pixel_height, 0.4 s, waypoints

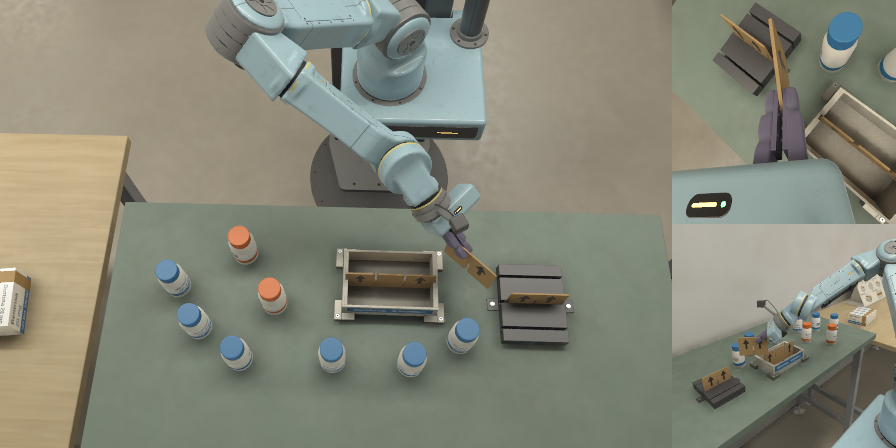R 197 1031 391, 57 59 -57, -71 0 -71, 2. Camera 1194, -2 92 39, 100 2 0

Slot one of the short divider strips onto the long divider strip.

R416247164499552500498
